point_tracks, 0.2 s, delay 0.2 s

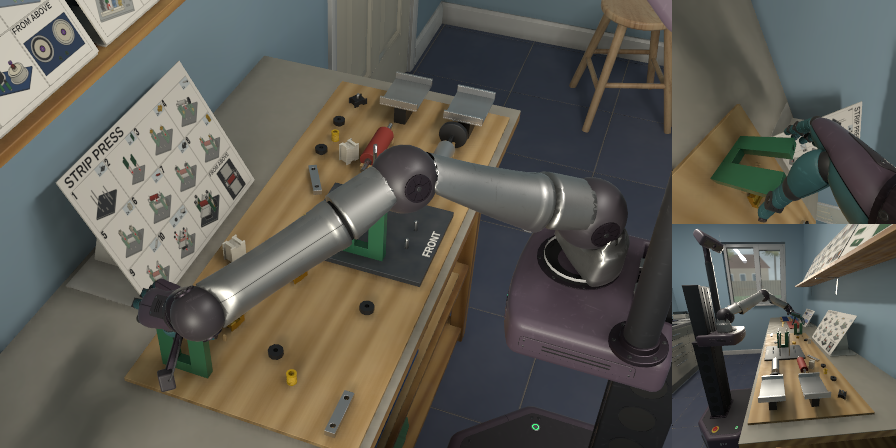R -257 164 1506, 22 26 94, -93 -25 28, 96, tips 15 -12 123, 21 106 124, 4 107 125, -13 107 122, -28 104 102. Base. Camera 1237, 0 -75 -66
0: (147.8, 311.2, 1.393)
1: (209.3, 333.8, 1.489)
2: (146.8, 314.0, 1.522)
3: (0.015, -0.012, 0.123)
4: (0.021, 0.106, 0.124)
5: (0.004, 0.107, 0.125)
6: (-0.013, 0.107, 0.122)
7: (-0.028, 0.104, 0.102)
base: (0.000, 0.000, 0.000)

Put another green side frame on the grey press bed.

0: (148.4, 311.4, 1.394)
1: (207.0, 333.2, 1.492)
2: (150.0, 315.1, 1.522)
3: (0.015, -0.003, 0.125)
4: (0.021, 0.097, 0.125)
5: (0.004, 0.095, 0.125)
6: (-0.013, 0.095, 0.122)
7: (-0.028, 0.095, 0.107)
